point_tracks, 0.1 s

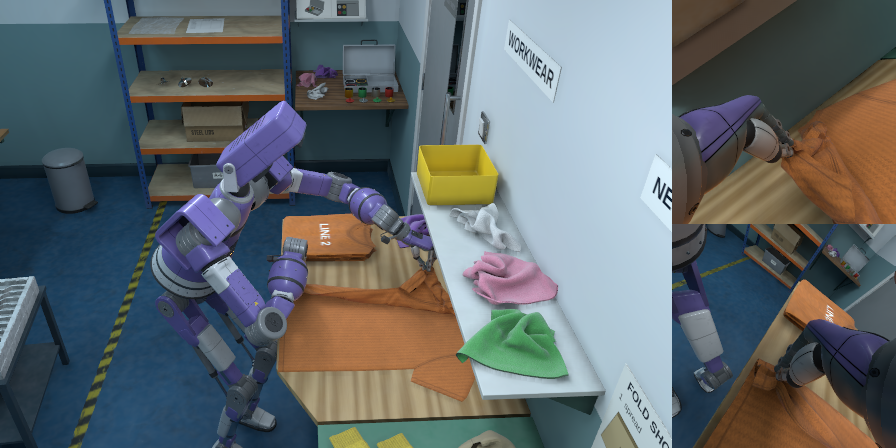R -148 192 2031, 0 86 51, -5 -51 86, 0, tips 14 40 124, 21 48 125, 3 47 125, -13 47 122. L 305 144 1974, 24 87 44, -95 12 28, 0, tips 15 -39 125, 22 -52 126, 4 -45 124, -13 -47 122. Base. Camera 2141, 1 -83 -56
0: (290.8, 249.6, 1.970)
1: (292.0, 280.5, 2.022)
2: (292.0, 277.0, 2.040)
3: (0.014, 0.040, 0.124)
4: (0.021, 0.048, 0.125)
5: (0.003, 0.047, 0.125)
6: (-0.013, 0.047, 0.122)
10: (419.7, 235.2, 1.922)
11: (423.1, 266.3, 1.977)
12: (429.0, 265.7, 1.971)
13: (0.015, -0.039, 0.125)
14: (0.022, -0.052, 0.126)
15: (0.004, -0.045, 0.124)
16: (-0.013, -0.047, 0.122)
base: (0.000, 0.000, 0.000)

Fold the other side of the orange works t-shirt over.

0: (290.9, 246.8, 1.982)
1: (292.1, 278.2, 2.030)
2: (292.2, 275.0, 2.048)
3: (0.021, 0.080, 0.100)
4: (0.018, 0.023, 0.111)
5: (0.006, 0.035, 0.118)
6: (-0.013, 0.048, 0.122)
10: (419.5, 227.1, 1.960)
11: (423.3, 258.2, 2.012)
12: (429.1, 257.2, 2.008)
13: (0.021, -0.081, 0.100)
14: (0.018, -0.024, 0.111)
15: (0.005, -0.035, 0.118)
